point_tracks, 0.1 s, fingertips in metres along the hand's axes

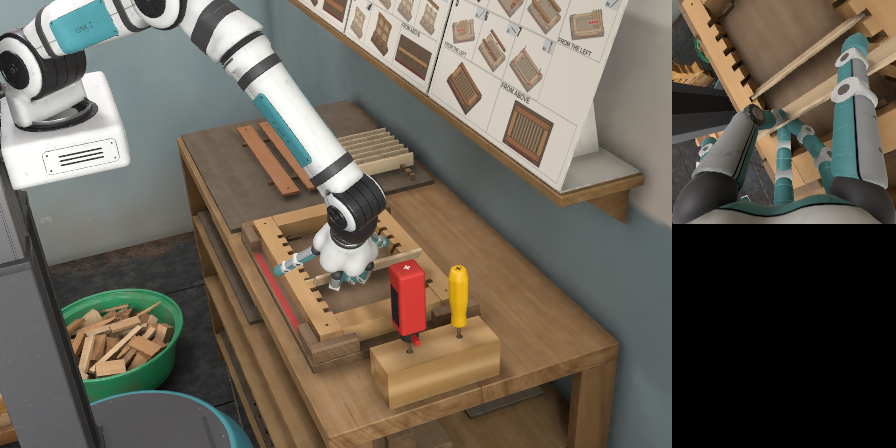R 7 83 1418, -9 46 89, 33 85 -41, 3, tips 0 -9 145, 94 -31 144, 6 8 146, -5 7 146, -100 -33 140. Base. Camera 882, -8 -86 -50
0: (345.9, 240.6, 1.312)
1: (336.9, 265.3, 1.423)
2: (341.3, 276.7, 1.414)
3 thumb: (0.000, -0.009, 0.145)
4 index: (0.094, -0.031, 0.144)
5 middle: (0.006, 0.008, 0.146)
6 ring: (-0.005, 0.007, 0.146)
7 little: (-0.100, -0.033, 0.140)
base: (0.000, 0.000, 0.000)

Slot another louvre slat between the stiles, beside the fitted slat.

0: (345.2, 244.0, 1.321)
1: (334.9, 264.9, 1.434)
2: (342.2, 283.8, 1.419)
3 thumb: (0.000, 0.017, 0.124)
4 index: (0.099, -0.032, 0.140)
5 middle: (-0.009, -0.011, 0.129)
6 ring: (0.011, -0.014, 0.127)
